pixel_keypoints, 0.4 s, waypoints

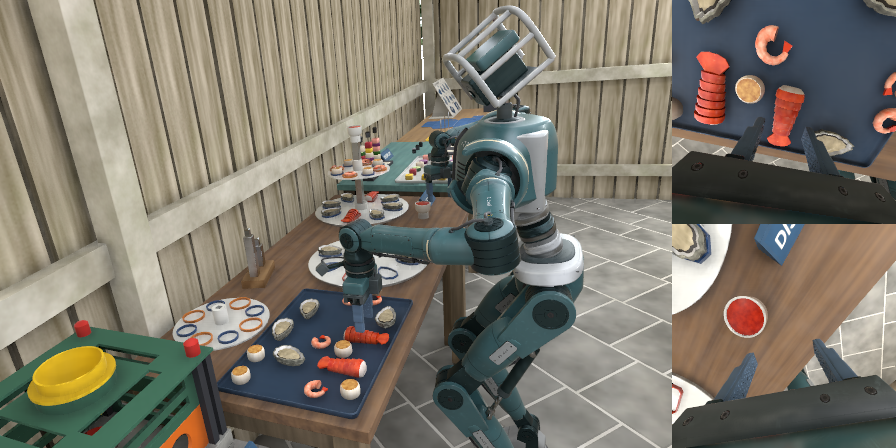R 385 -103 1825, 9 94 34, 91 -21 35, 78. L 64 219 1135, 10 93 35, 35 -36 86, 53. Base. Camera 1446, -10 -93 -35

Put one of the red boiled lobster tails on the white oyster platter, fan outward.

R602410500 L525594512 B500500500
